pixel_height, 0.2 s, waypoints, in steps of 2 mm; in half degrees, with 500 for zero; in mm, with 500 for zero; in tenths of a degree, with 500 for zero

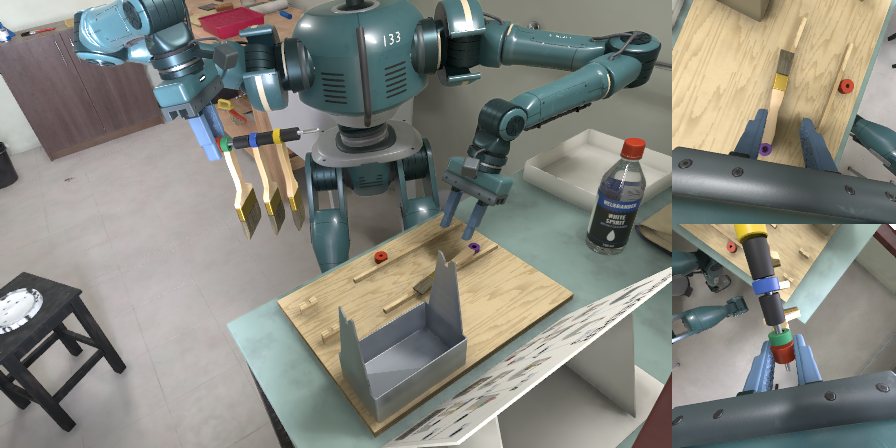R -228 318 644, 13 99 -5, -17 -2 -98, 23. L 159 557 682, -38 90 -22, -65 -9 75, 39. Base. Camera 1433, -8 61 79, 99 13 0

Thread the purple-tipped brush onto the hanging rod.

R216146558500500500477 L461237423493502494500 B500500500
